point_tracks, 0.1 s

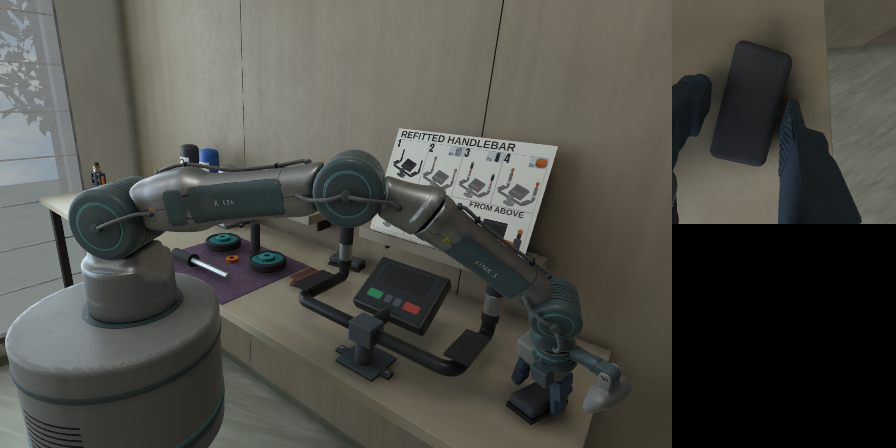R 415 339 764, 27 83 49, 49 31 -81, 67. Base. Camera 579, 4 -95 -32
0: (553.8, 360.4, 0.705)
1: (533.9, 387.5, 0.799)
2: (577.0, 418.6, 0.729)
base: (0.000, 0.000, 0.000)

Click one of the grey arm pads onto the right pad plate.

0: (552.9, 364.7, 0.713)
1: (534.2, 392.1, 0.805)
2: (575.5, 421.8, 0.737)
